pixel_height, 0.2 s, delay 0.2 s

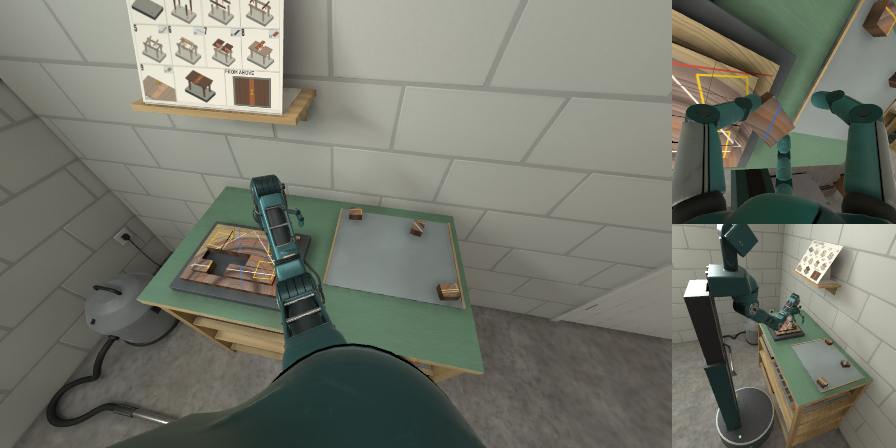R -151 594 472, 36 92 14, 91 -32 -25, 66, tips 0 -39 152, 39 22 153, -34 20 152. Base. Camera 732, 0 76 66, 100 0 0

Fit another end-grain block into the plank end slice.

R252238135511455507485t500507498i500500500m510494497 B500500500
